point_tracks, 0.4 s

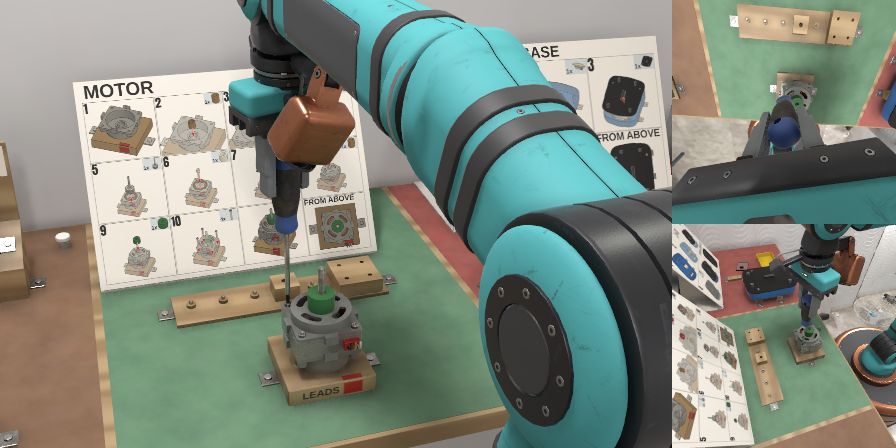R -58 -50 911, -2 87 49, 82 -26 51, 33. Camera 655, 2 -87 -49
0: (282.7, 77.8, 0.852)
1: (263.6, 184.9, 0.898)
2: (303.4, 173.9, 0.925)

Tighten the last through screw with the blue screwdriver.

0: (281.7, 75.6, 0.851)
1: (276.7, 180.6, 0.903)
2: (289.0, 174.6, 0.917)
